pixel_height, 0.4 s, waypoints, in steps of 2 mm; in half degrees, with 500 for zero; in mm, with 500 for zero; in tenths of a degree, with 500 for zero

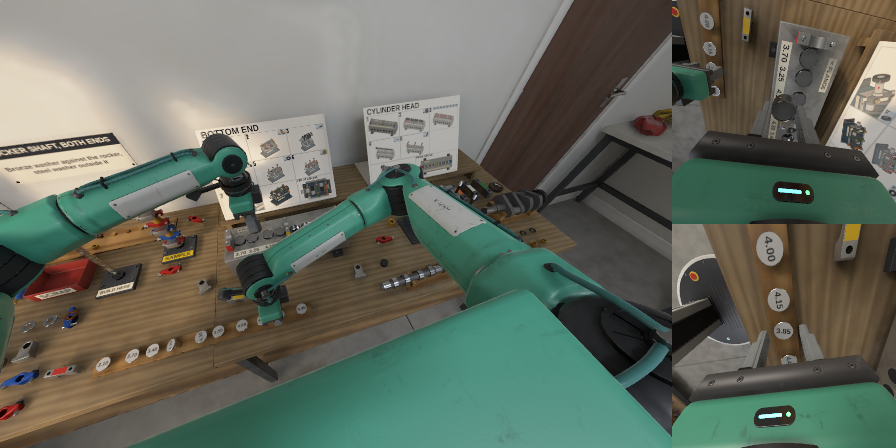R -164 632 223, 0 100 0, -30 0 95, 45. L -229 466 408, 0 100 0, -30 0 95, 34. Base. Camera 1477, 0 76 65, 100 0 0

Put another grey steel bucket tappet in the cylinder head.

R276311422 L291211491501500500488 B500500500
